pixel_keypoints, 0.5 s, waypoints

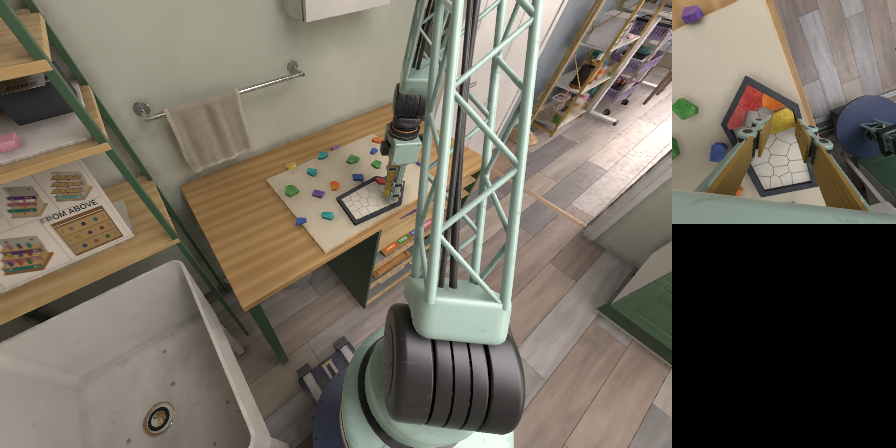R 203 -123 1023, 0 64 77, 11 77 -63, 47. Base. Camera 784, 0 -63 -77

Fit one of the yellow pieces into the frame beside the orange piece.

R559413509552444504555459513 B500500500
